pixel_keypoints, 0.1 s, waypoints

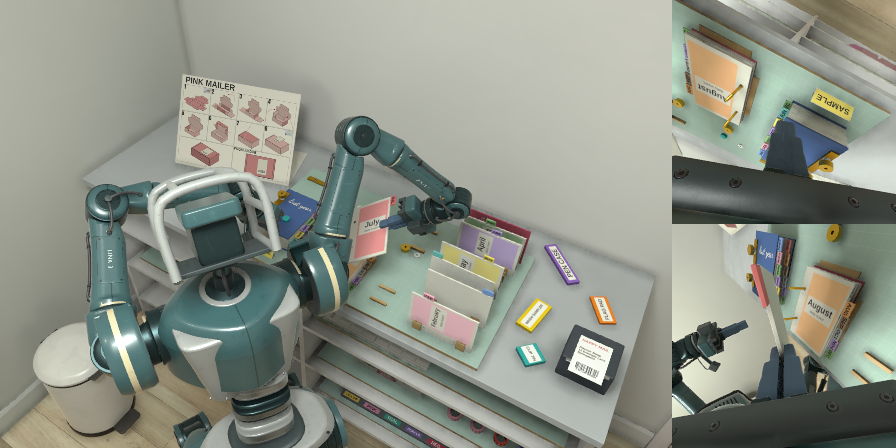R 128 3 1490, -78 25 57, 61 50 62, 3. L -165 20 1552, 31 47 83, -90 -12 41, 0. Base. Camera 1233, 1 -72 -69

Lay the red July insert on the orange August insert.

R581499510539506511541510507 L419477500 B500500500
